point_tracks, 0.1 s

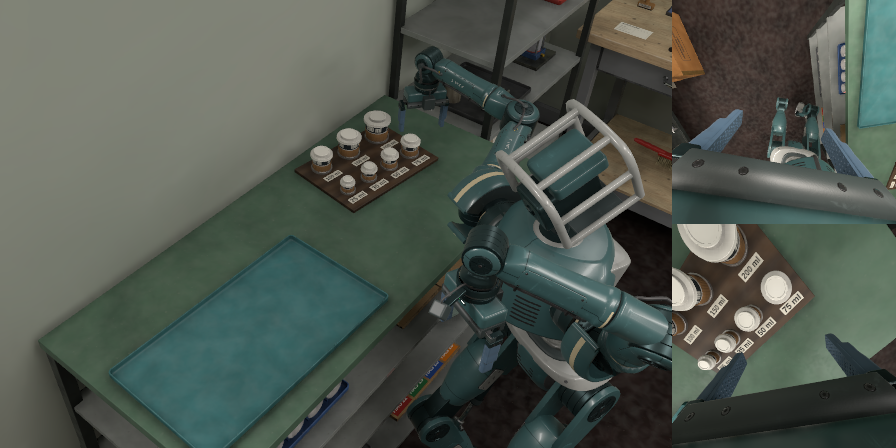R 246 -287 2168, -2 74 68, 97 -14 18, 110. L 218 193 1269, -3 74 67, -44 -61 65, 110. Base. Camera 1422, 2 -74 -67
0: (424.7, 87.4, 2.087)
1: (398.8, 125.8, 2.156)
2: (441.8, 120.7, 2.180)
10: (475.3, 289.5, 1.188)
11: (443.8, 311.2, 1.312)
12: (486.8, 366.3, 1.227)
base: (0.000, 0.000, 0.000)

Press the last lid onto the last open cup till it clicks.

done
